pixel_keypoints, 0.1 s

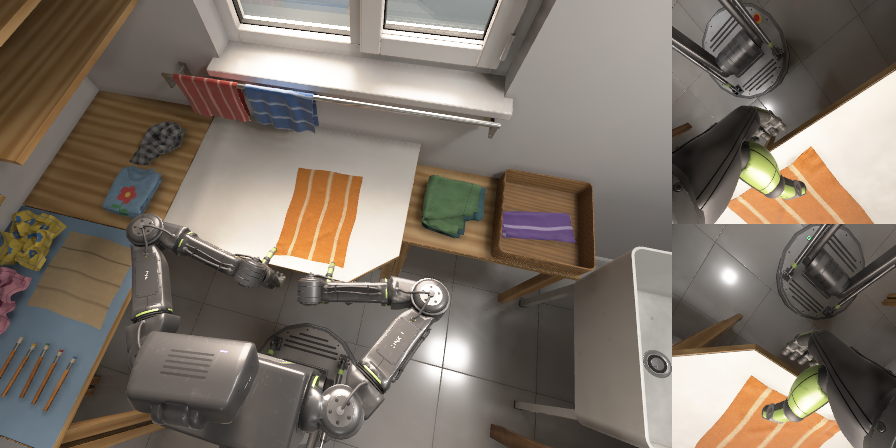R -17 172 1066, 23 -48 85, -11 85 51, 79, tips 15 0 124, 21 94 125, 4 94 125, -13 94 122, -27 92 108. L -206 128 1098, 24 -46 85, 10 -86 -50, 79, tips 15 1 124, 21 -94 125, 4 -94 125, -13 -94 122, -27 -91 108. Base. Camera 1887, -7 -39 -92

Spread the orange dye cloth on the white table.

R484617504495559502492597506t500499500i500500500m500500500r500501500l500501500 L421590504437537502437576506t500501500i500500500m500500500r500499500l499496498 B500500500
